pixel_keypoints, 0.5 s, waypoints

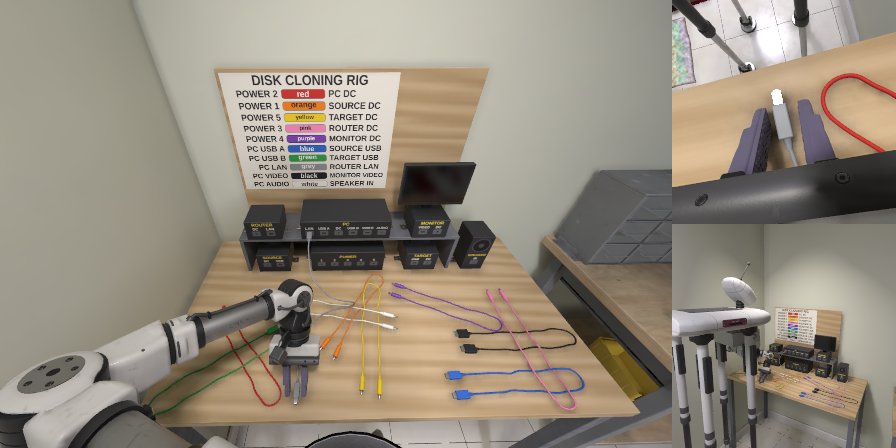R -93 385 584, 0 100 7, -100 0 1, 27. Base. Camera 678, 0 -79 -61

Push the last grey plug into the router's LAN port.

R459672506464747507455746507 B500500500
